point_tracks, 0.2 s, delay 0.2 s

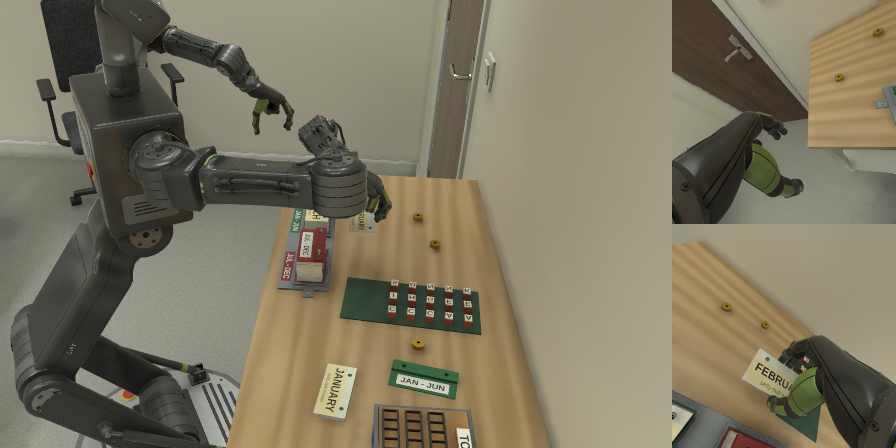R 60 -23 1412, -4 83 55, 100 5 -2, 51, tips 15 13 124, 24 79 125, 7 79 125, -10 43 56, -22 42 51. L -175 -265 1730, -3 84 54, -89 22 -40, 73, tips 15 -3 124, 24 -90 125, 6 -90 125, -10 -40 66, -21 -39 59. Base. Camera 880, 3 -83 -55
0: (365.3, 165.6, 1.346)
1: (346.1, 212.1, 1.413)
2: (377.8, 213.8, 1.411)
3: (0.015, 0.013, 0.124)
4: (0.024, 0.079, 0.125)
5: (0.007, 0.079, 0.125)
6: (-0.010, 0.043, 0.056)
7: (-0.022, 0.042, 0.051)
10: (270.4, 84.7, 1.665)
11: (255.5, 129.3, 1.712)
12: (286.9, 123.9, 1.749)
13: (0.015, -0.003, 0.124)
14: (0.024, -0.090, 0.125)
15: (0.006, -0.090, 0.125)
16: (-0.010, -0.040, 0.066)
17: (-0.021, -0.039, 0.059)
base: (0.000, 0.000, 0.000)

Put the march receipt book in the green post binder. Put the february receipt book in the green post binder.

0: (336.0, 145.0, 1.424)
1: (321.9, 190.1, 1.491)
2: (345.7, 191.6, 1.490)
3: (0.017, 0.028, 0.122)
4: (0.023, 0.071, 0.125)
5: (0.006, 0.073, 0.124)
6: (-0.011, 0.042, 0.056)
7: (-0.021, 0.041, 0.051)
10: (270.4, 84.6, 1.664)
11: (255.5, 129.2, 1.712)
12: (286.9, 123.7, 1.748)
14: (0.024, -0.091, 0.125)
15: (0.006, -0.091, 0.125)
